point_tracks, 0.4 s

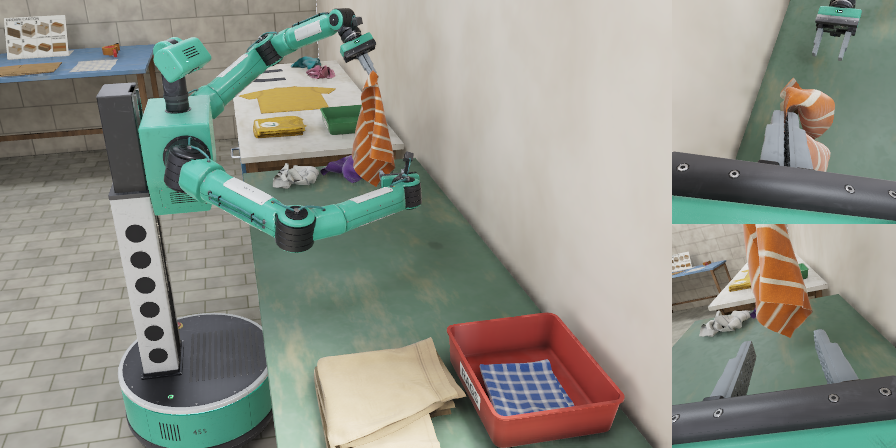R 177 -157 2015, -14 -34 93, 99 -9 11, 60. L 117 -499 2120, 47 87 -13, -88 45 -12, 2. Base. Camera 968, -3 -89 -45
0: (400.6, 183.6, 1.904)
1: (379.1, 173.8, 2.011)
2: (404.3, 171.7, 2.020)
10: (353.5, 40.5, 2.136)
11: (367.7, 72.6, 2.118)
12: (373.6, 69.7, 2.121)
base: (0.000, 0.000, 0.000)

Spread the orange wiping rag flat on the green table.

0: (400.2, 184.9, 1.906)
1: (378.8, 174.5, 2.012)
2: (403.9, 172.4, 2.021)
10: (354.3, 39.1, 2.123)
11: (367.8, 72.5, 2.115)
12: (372.8, 70.7, 2.123)
